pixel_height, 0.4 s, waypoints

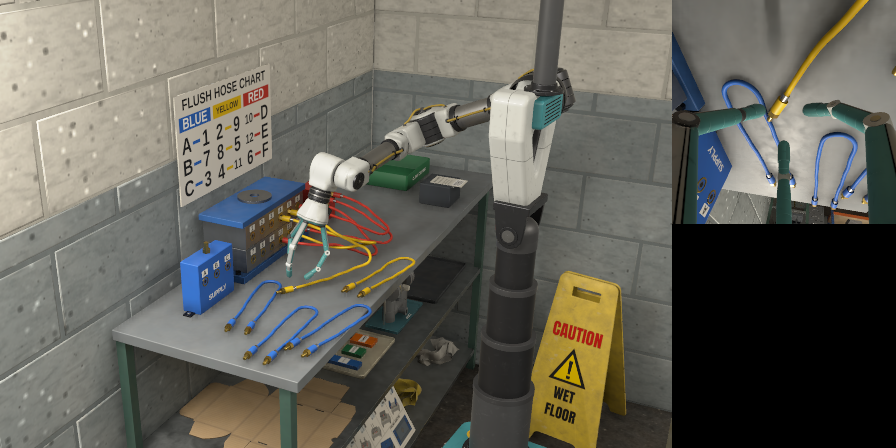R -104 967 2014, -30 93 -22, 55 -2 -84, 49, tips 0 -31 199, 27 16 199, -27 15 200. Base. Camera 1027, 0 38 93, 100 -1 0

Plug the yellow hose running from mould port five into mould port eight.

R294284021500501502486t500507500i494497500m508495500 B500500500
